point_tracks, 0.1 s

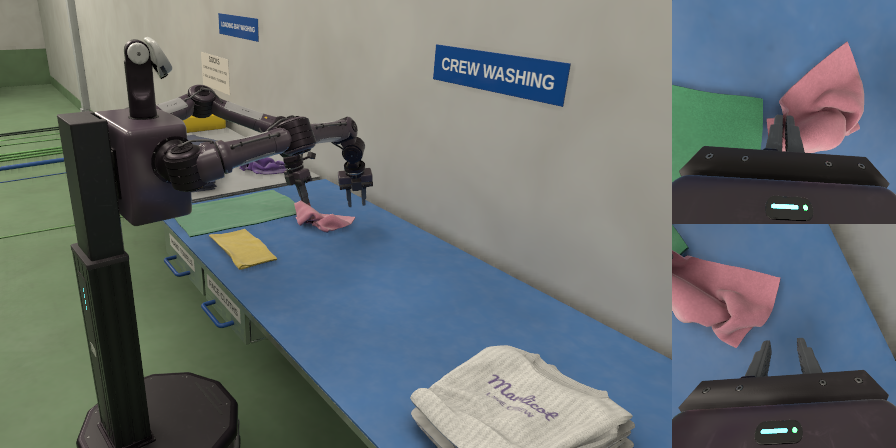R 71 -75 1959, 7 78 62, 99 -11 3, 37. L -113 -87 2109, 27 90 33, 57 13 -81, 4. Base. Camera 1629, 2 -92 -39
0: (353.9, 171.8, 1.885)
1: (347.5, 202.1, 1.958)
2: (363.9, 200.3, 1.960)
10: (294.8, 169.0, 2.069)
11: (306.0, 199.8, 2.099)
12: (302.5, 199.2, 2.119)
base: (0.000, 0.000, 0.000)

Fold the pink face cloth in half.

0: (353.9, 172.1, 1.888)
1: (347.2, 202.3, 1.961)
2: (363.6, 200.6, 1.963)
10: (294.0, 168.9, 2.070)
11: (304.9, 199.7, 2.101)
12: (302.0, 199.2, 2.118)
